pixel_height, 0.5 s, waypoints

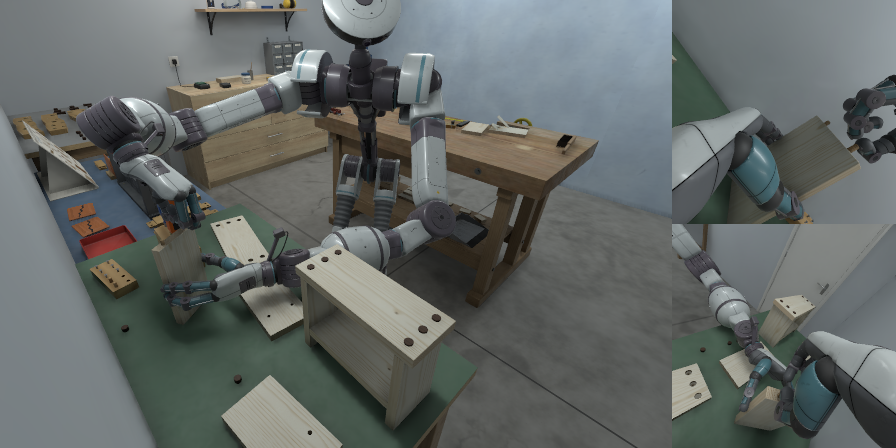R -343 417 651, 0 100 0, 86 -1 -51, 2, tips 24 43 129, 27 77 135, 9 54 93. L -347 529 629, -96 -2 29, 29 0 96, 106, tips 20 1 154, 28 -127 154, 5 -125 155. Base. Camera 646, 0 53 85, 100 0 0

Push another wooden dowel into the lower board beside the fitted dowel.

R186237201500500500510t500490510i500501500m500500500 L188270120501500500486t505457498i500525504m501519500 B500500500
